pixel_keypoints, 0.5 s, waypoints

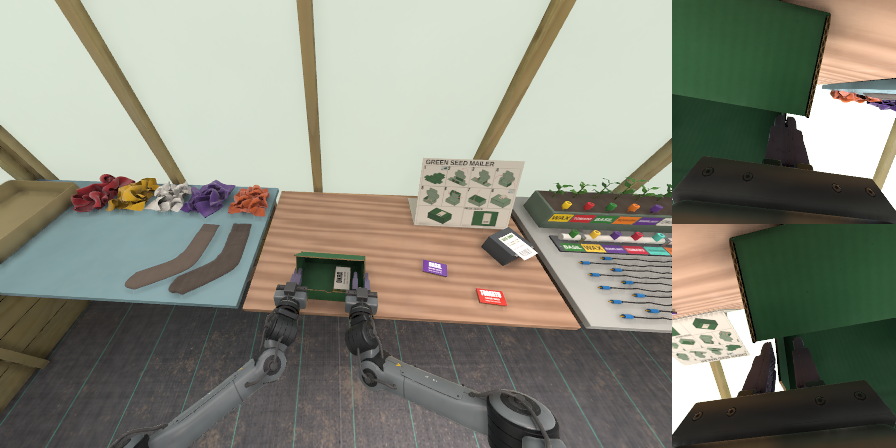R 84 181 779, 8 -58 81, -100 -6 5, 26. L -129 168 791, 8 -57 82, -100 -6 6, 2. Base. Camera 801, 0 -68 -74

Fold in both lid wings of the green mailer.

R525643433535592442513592446 L453616500461571499464572500 B500500500
